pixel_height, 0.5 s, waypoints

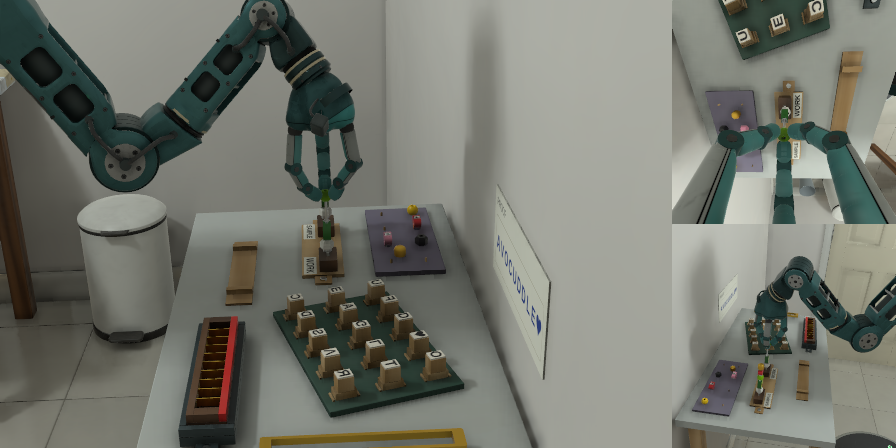R -29 476 1222, 3 100 0, -87 2 49, 12, tips 0 -14 153, 12 7 153, -13 7 153. Base. Camera 601, -1 40 92, 100 3 0

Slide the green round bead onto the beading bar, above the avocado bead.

R325207095500500500488t500506497i495497497m507495496 B500500500
